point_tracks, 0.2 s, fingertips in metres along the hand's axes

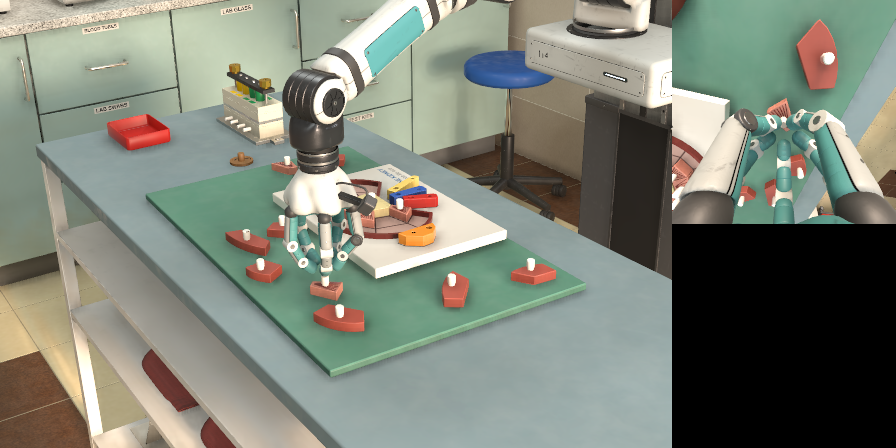R -18 55 1504, 4 91 42, -98 -4 19, 21, tips 0 -19 146, 18 -6 146, 11 15 146, -11 15 146, -18 -6 146. Base. Camera 1586, -4 -91 -42
0: (318.7, 185.0, 1.454)
1: (336.3, 260.7, 1.500)
2: (309.1, 259.4, 1.508)
3 thumb: (0.000, -0.019, 0.146)
4 index: (0.018, -0.006, 0.146)
5 middle: (0.011, 0.015, 0.146)
6 ring: (-0.011, 0.015, 0.146)
7 little: (-0.018, -0.006, 0.146)
base: (0.000, 0.000, 0.000)

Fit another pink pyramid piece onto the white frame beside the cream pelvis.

0: (319.4, 188.4, 1.456)
1: (337.0, 264.0, 1.503)
2: (309.8, 262.7, 1.510)
3 thumb: (0.000, -0.018, 0.146)
4 index: (0.017, -0.005, 0.146)
